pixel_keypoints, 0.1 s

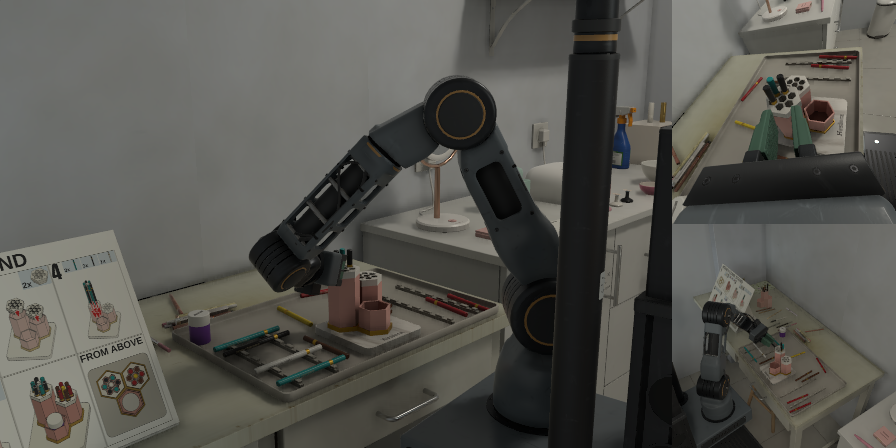R -8 73 1264, 40 9 91, 89 17 -41, 20. Base. Camera 537, -2 -97 -25

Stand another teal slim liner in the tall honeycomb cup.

R464552494486569493505577491 B500500500
